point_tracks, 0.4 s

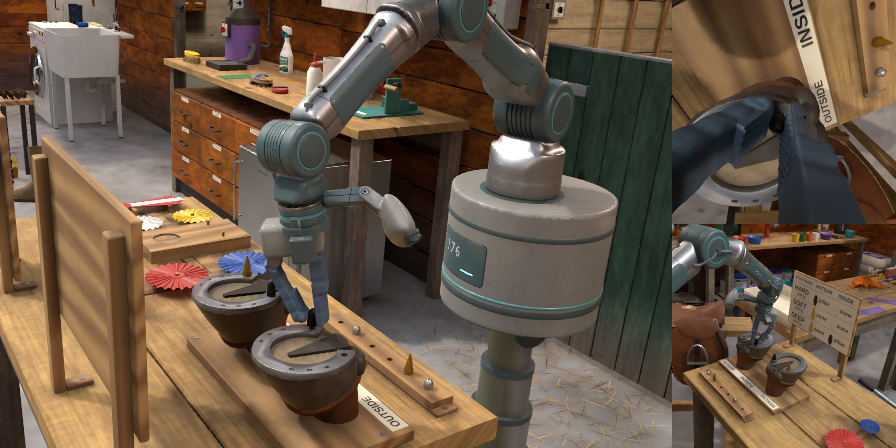R -28 132 1062, 12 94 33, 99 -9 -11, 11. Base. Camera 622, 5 -94 -34
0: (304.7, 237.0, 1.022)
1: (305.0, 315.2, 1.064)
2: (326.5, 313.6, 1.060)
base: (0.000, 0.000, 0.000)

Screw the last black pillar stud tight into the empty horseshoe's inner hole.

0: (310.4, 234.5, 1.034)
1: (310.1, 314.4, 1.066)
2: (317.3, 318.0, 1.049)
